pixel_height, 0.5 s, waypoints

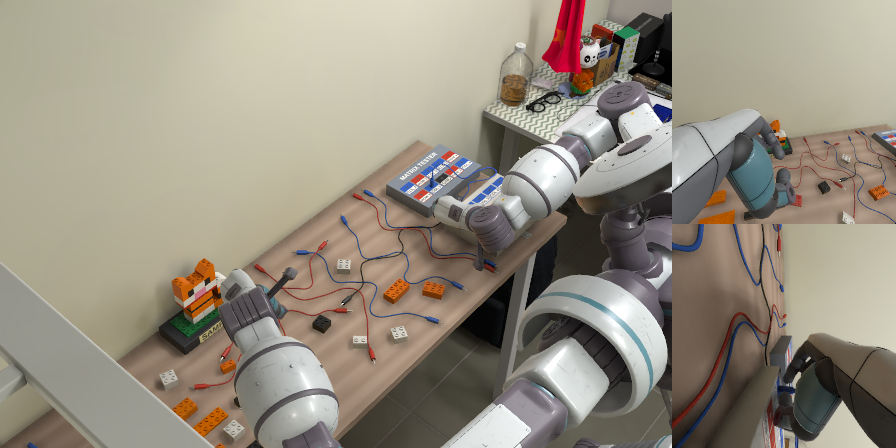R 299 1509 1664, 32 58 75, -89 -10 45, 6, tips 24 39 133, 27 78 136, 9 54 93. L -149 1281 1154, 38 82 43, 74 0 -67, 8, tips 25 -38 133, 26 -78 135, 9 -54 93. Camera 1560, -1 68 73, 100 1 0

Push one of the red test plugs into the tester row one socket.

R459207064500500500501t500500500i500500500m500500500 L275292265500491500503t500502500i500497500m500500501
